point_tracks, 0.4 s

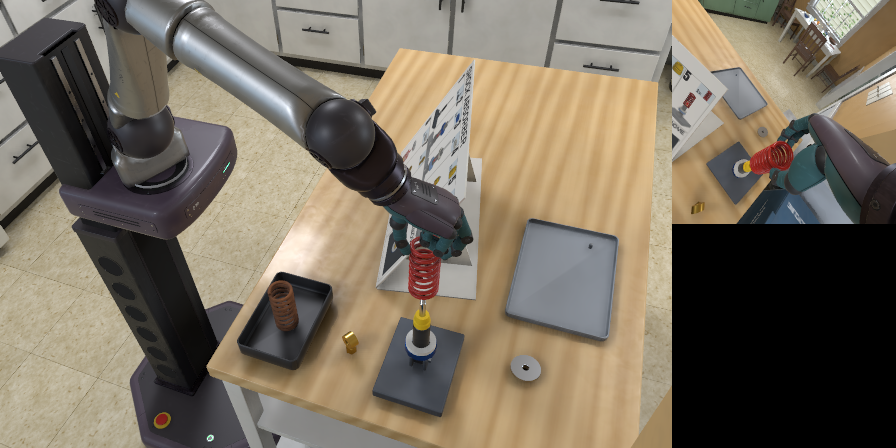R 123 32 816, 2 70 71, 100 -1 -2, 38, tips 16 21 124, 24 74 125, 6 73 125, -10 43 56, -22 42 51. Base. Camera 930, -7 -70 -71
0: (432.8, 181.1, 0.731)
1: (403.6, 246.7, 0.817)
2: (445.5, 246.2, 0.816)
3: (0.016, 0.021, 0.124)
4: (0.024, 0.074, 0.125)
5: (0.006, 0.073, 0.125)
6: (-0.010, 0.043, 0.056)
7: (-0.022, 0.042, 0.051)
base: (0.000, 0.000, 0.000)

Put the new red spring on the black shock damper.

0: (430.5, 211.2, 0.761)
1: (408.3, 270.3, 0.848)
2: (438.1, 269.8, 0.847)
3: (0.017, 0.041, 0.119)
4: (0.023, 0.062, 0.123)
5: (0.006, 0.063, 0.122)
7: (-0.021, 0.042, 0.051)
